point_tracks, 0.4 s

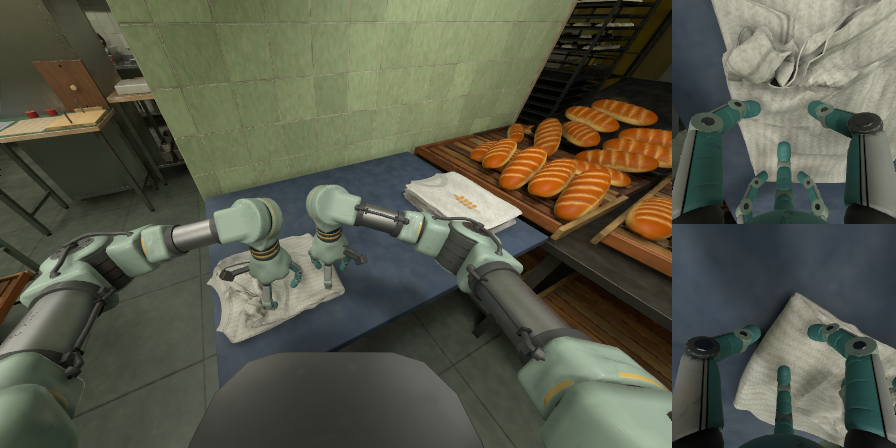R -16 133 624, 0 73 68, -90 29 -32, 62, tips 0 -39 147, 34 19 147, -34 19 147. L -147 167 573, 0 74 67, -83 -38 41, 62, tips 0 39 147, 34 -19 147, -34 -19 147. Base. Head 0 42. Camera 561, 0 -74 -67
0: (328.4, 241.5, 0.542)
1: (342.2, 265.4, 0.637)
2: (315.5, 276.1, 0.611)
3: (0.000, -0.039, 0.147)
4: (0.034, 0.019, 0.147)
5: (-0.034, 0.019, 0.147)
10: (268.0, 258.6, 0.492)
11: (266.2, 280.4, 0.590)
12: (289.3, 296.4, 0.556)
13: (0.000, 0.039, 0.147)
14: (0.034, -0.019, 0.147)
15: (-0.034, -0.019, 0.147)
base: (0.000, 0.000, 0.000)
head: (0.000, 0.735)

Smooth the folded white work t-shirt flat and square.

0: (329.0, 248.3, 0.558)
1: (342.3, 270.8, 0.652)
2: (316.4, 281.4, 0.626)
10: (268.4, 265.5, 0.504)
11: (266.6, 285.7, 0.601)
12: (289.2, 301.8, 0.568)
15: (-0.034, -0.020, 0.147)
